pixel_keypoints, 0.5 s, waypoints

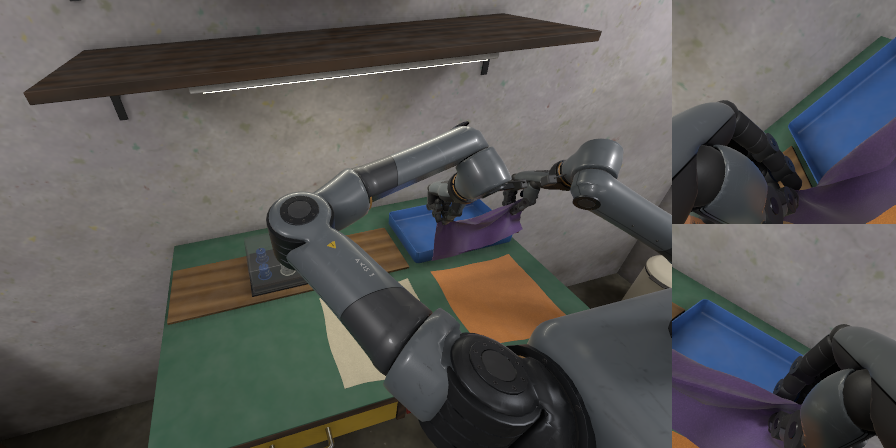R 437 -36 872, -12 77 63, -24 -64 73, 0, tips 17 43 121, 24 57 124, 6 55 123, -14 43 57. L 255 -11 829, 2 75 66, 24 64 -73, 0, tips 16 -44 121, 24 -56 125, 6 -53 123, -14 -43 57. Base. Camera 715, -4 -80 -61

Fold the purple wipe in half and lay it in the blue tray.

R695412512675478511670471511t503519491i499489495m500493496r500500500 L616425511608492510604484510t504483492i499513494m500508496r500500500 B500500500
